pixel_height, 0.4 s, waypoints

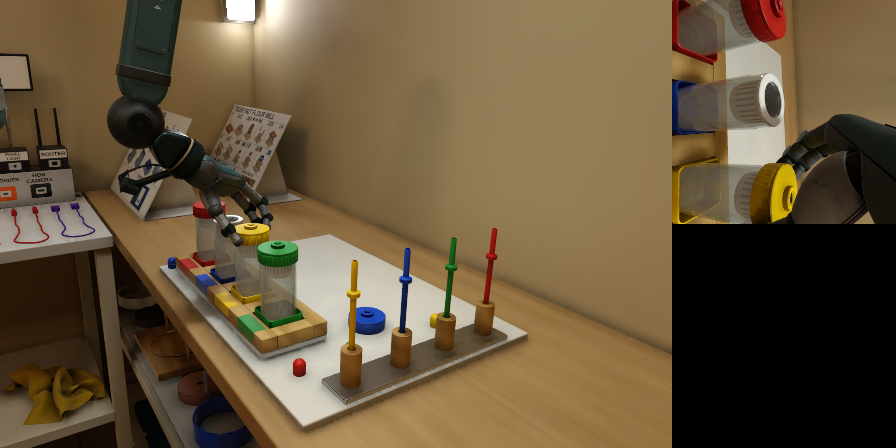R -135 265 799, 51 82 -24, 43 0 90, 53, tips 14 12 124, 21 80 125, 4 81 125. Base. Camera 418, 1 30 96, 100 -2 0

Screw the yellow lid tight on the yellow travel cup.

R250231153541566543485t503519497i499486498m500492499 B500500500
